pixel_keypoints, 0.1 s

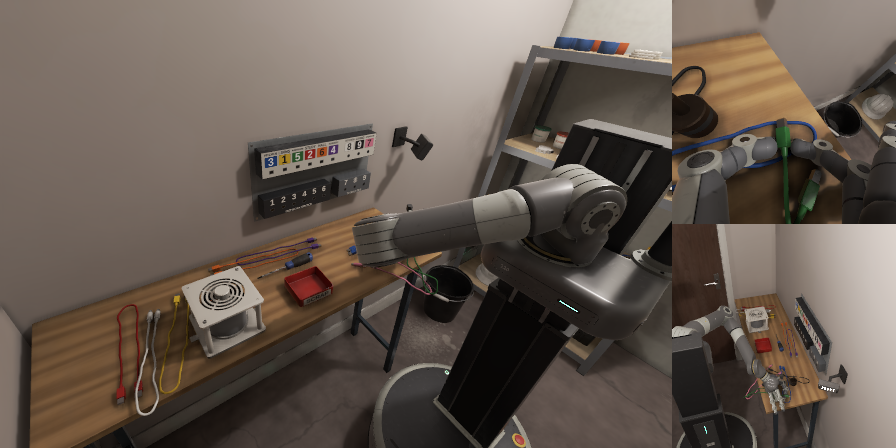R 268 56 1288, -8 20 98, 99 -6 9, 15, tips 0 -20 157, 30 124 157, 0 18 160, -30 124 157. Base. Camera 1562, 7 -83 -55

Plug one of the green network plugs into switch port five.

R575512500563520501568519500t500501499i500499501m500495498r500499501 B500500500
